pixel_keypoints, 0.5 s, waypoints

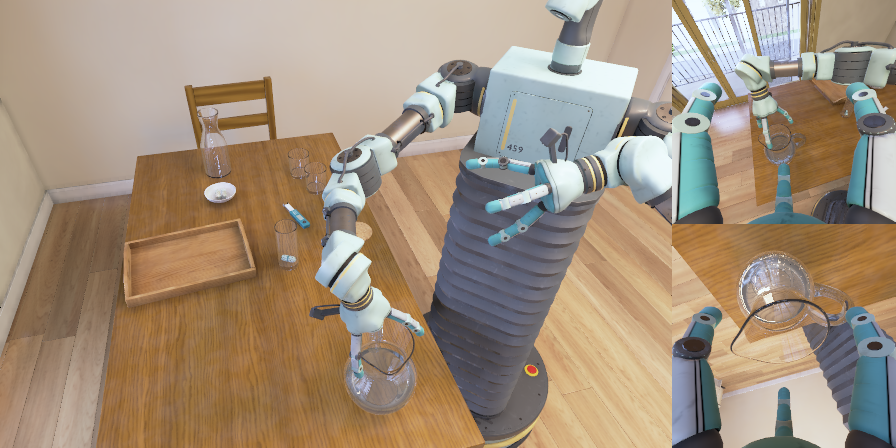R 84 223 940, 31 63 72, 50 -75 44, 142, tips 0 -82 147, 71 41 147, -71 41 147. L 261 -35 810, -94 28 21, -16 -88 45, 142, tips 0 82 147, 71 -41 147, -71 -41 147. Camera 1012, 0 -77 -64

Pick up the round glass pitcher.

R530641552527734549561634546 L721437500636410500664531500
